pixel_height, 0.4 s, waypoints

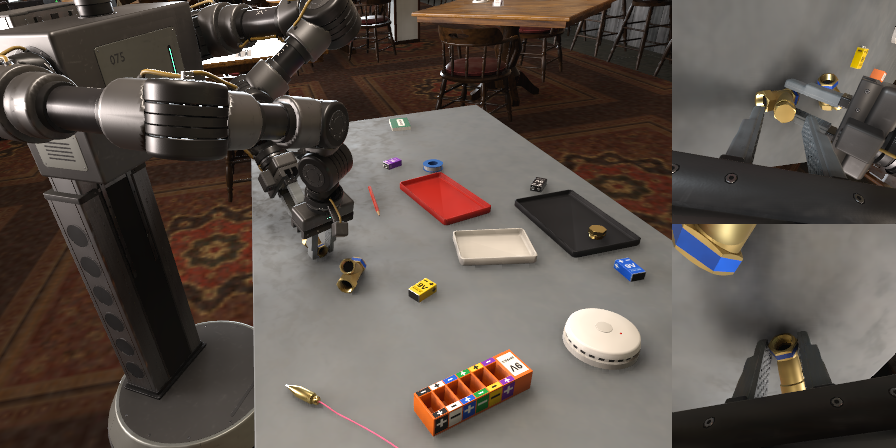R -76 530 801, -14 96 23, -83 1 -55, 28. L -112 482 855, 40 70 -59, 39 -71 -58, 40. Base. Camera 547, -4 51 86, 100 9 0

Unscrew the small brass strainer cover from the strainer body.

R320248017500500500472 L304222055501498501500 B500500500
